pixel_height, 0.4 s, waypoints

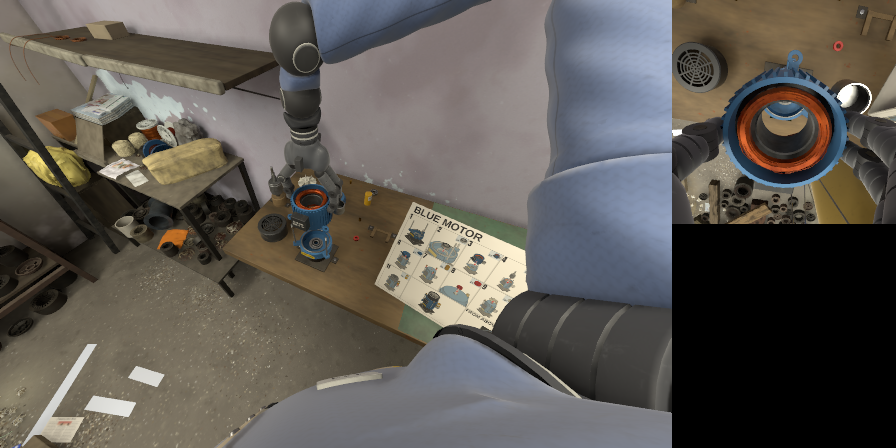R -70 438 473, -1 100 0, 95 1 -33, 105, tips 0 -65 177, 15 63 178, -15 63 178. Base. Head -20 49. Camera 712, 0 76 65, 100 0 0

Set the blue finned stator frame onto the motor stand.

R311202258498500502485t500550491i500459495m500459495 E500500
